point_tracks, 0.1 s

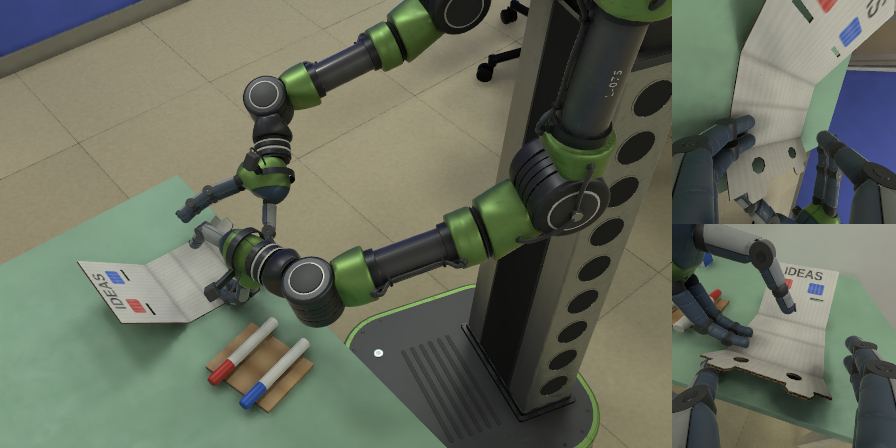R -179 20 1358, -57 81 -17, -82 -52 26, 126, tips 0 -80 144, 12 74 147, -12 74 147. L -186 65 1308, -54 15 83, -53 -82 -20, 67, tips 0 45 145, 12 -40 146, -12 -39 147. Base. Camera 1047, 0 -68 -73
0: (265.7, 175.0, 1.378)
1: (258.2, 260.1, 1.339)
2: (185.9, 211.7, 1.376)
3: (0.000, -0.080, 0.144)
4: (0.012, 0.074, 0.147)
5: (-0.012, 0.074, 0.147)
10: (248.0, 256.8, 1.208)
11: (196.3, 242.6, 1.299)
12: (228.3, 289.0, 1.316)
13: (0.000, 0.045, 0.145)
14: (0.012, -0.040, 0.146)
15: (-0.012, -0.039, 0.147)
base: (0.000, 0.000, 0.000)

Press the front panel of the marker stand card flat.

0: (257.1, 176.3, 1.368)
1: (247.7, 261.2, 1.329)
2: (177.8, 214.0, 1.366)
3: (0.000, -0.074, 0.147)
10: (249.3, 260.3, 1.215)
11: (194.5, 240.3, 1.304)
12: (233.1, 296.2, 1.325)
13: (0.000, 0.044, 0.146)
14: (0.012, -0.057, 0.146)
15: (-0.012, -0.060, 0.146)
